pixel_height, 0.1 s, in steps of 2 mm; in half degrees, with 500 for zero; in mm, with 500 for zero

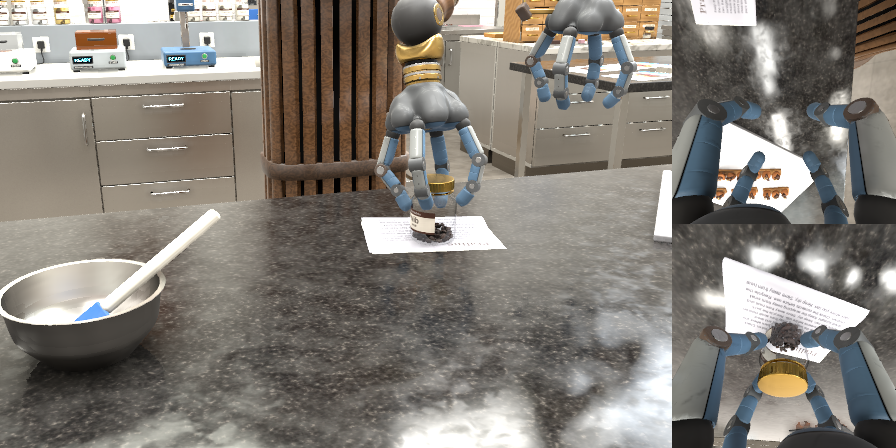R 152 322 1090, 9 95 -30, 92 -19 -34, 71, tips 0 -45 178, 46 -1 178, 0 45 178, -45 0 178. L 425 189 1275, 0 100 0, -79 0 62, 94, tips 0 57 179, 56 0 178, 0 -57 179, -57 0 179. Camera 1291, 0 32 95, 100 1 0

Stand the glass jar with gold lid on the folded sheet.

R433197485500500500518t500490500i510500500m500510500r490500500 L575094551500500500501t500500500i500500500m500500500r500500500
